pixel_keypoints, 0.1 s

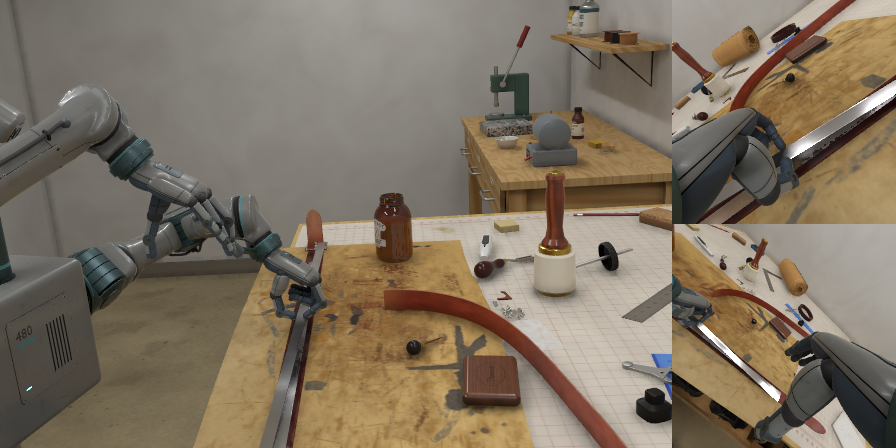R -206 32 1070, 7 96 28, 100 -8 0, 93, tips 15 -10 122, 21 103 119, 4 105 123, -13 105 119, -28 101 98. L -64 178 1372, 4 99 14, -99 2 13, 0, tips 18 -33 105, 20 -59 105, 7 -33 73, -8 -29 66, -17 -31 59. Camera 581, -8 -96 -28

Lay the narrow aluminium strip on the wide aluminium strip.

R345409500317537500395527500 L461555503459651503470651503t499499498i500504498m500499502r500500499l501500502
